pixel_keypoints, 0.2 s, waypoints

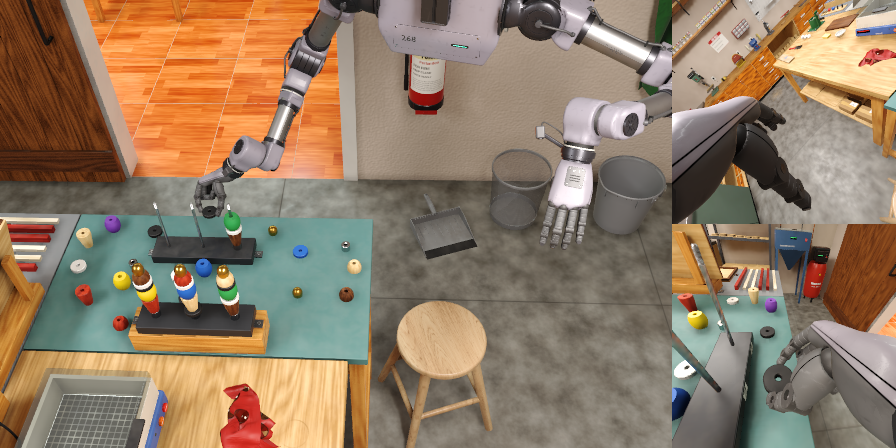R -370 -43 1974, -14 94 32, -89 -26 37, 26, tips 15 15 124, 22 68 125, 5 44 67, -11 40 59, -27 38 54. L 449 -6 1406, 4 68 73, 34 -70 63, 96, tips 15 12 123, 26 -105 124, 5 -106 125, -16 -106 122, -40 -102 103. Base. Camera 1482, -5 -68 -73

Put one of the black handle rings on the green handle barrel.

R383402483383465484374461481t501509499i499489497m500500497r500501499l500501498 L726431500 B500500500
